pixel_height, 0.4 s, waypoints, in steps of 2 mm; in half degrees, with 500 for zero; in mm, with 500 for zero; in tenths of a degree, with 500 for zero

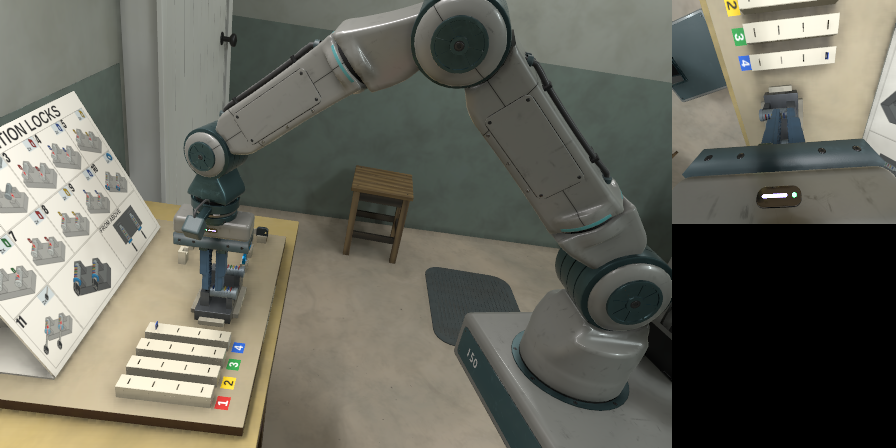R -129 481 661, 0 100 0, -100 0 3, 9. Base. Camera 1390, 7 47 88, 99 -14 0

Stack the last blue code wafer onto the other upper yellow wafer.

R206279458500500500501
